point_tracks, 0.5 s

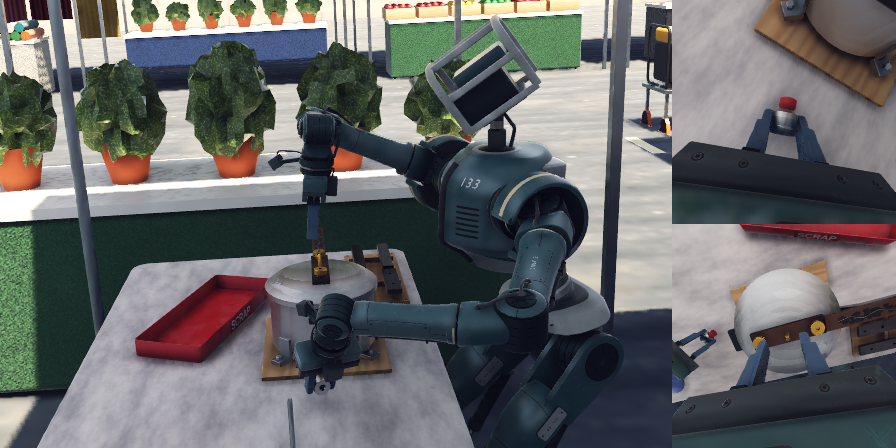R -48 11 1762, -6 95 31, 1 -31 95, 42. L -29 294 1578, -14 67 72, 94 -15 32, 31. Base. Camera 793, -5 -95 -30
0: (314.9, 171.7, 1.725)
1: (311.1, 233.0, 1.732)
2: (312.0, 223.6, 1.791)
10: (327.9, 345.6, 1.491)
11: (332.1, 379.9, 1.586)
12: (305.9, 385.7, 1.570)
base: (0.000, 0.000, 0.000)

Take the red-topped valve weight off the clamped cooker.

0: (315.0, 171.7, 1.725)
1: (311.1, 233.0, 1.732)
2: (312.1, 223.5, 1.791)
10: (352.0, 364.3, 1.472)
11: (331.7, 403.5, 1.551)
12: (324.1, 408.0, 1.537)
